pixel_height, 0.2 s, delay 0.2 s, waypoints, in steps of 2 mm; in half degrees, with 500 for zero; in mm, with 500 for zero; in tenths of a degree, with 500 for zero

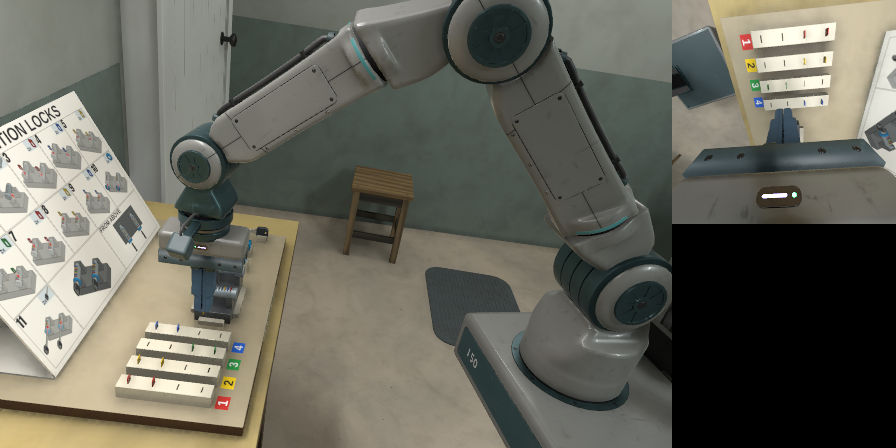R -127 462 582, -1 100 1, -100 -1 2, 0. Base. Camera 1390, 7 47 88, 99 -14 0

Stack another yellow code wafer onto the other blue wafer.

R222267464499500499499 B500500500
